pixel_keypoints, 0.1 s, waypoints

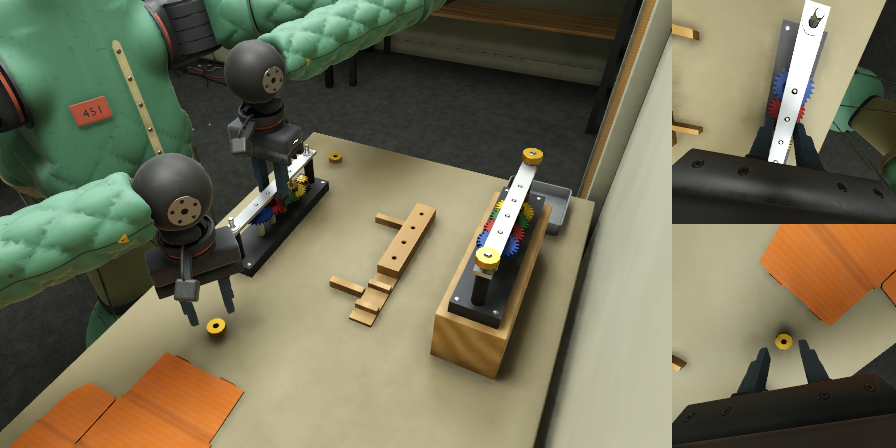R -176 120 717, 4 75 66, -91 30 -28, 40. L -107 -62 869, 4 75 66, -88 -28 38, 27. Camera 606, -5 -75 -66

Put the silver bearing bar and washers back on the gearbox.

R355534499 L427353500423438501450450499
